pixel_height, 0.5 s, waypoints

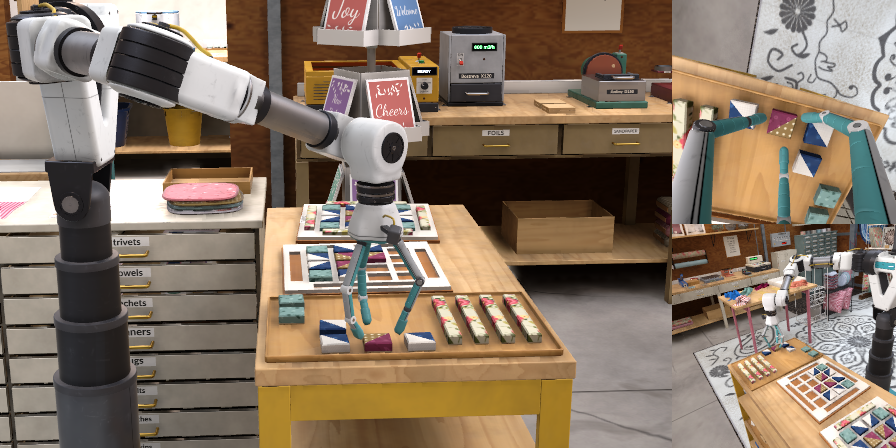R 59 562 1504, 0 100 0, -98 0 21, 61, tips 0 -37 199, 32 18 200, -32 19 199. Base. Camera 605, 0 25 97, 100 1 0

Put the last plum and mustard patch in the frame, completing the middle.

R374336025500500500494t500504500i497498500m503498500 B500499500
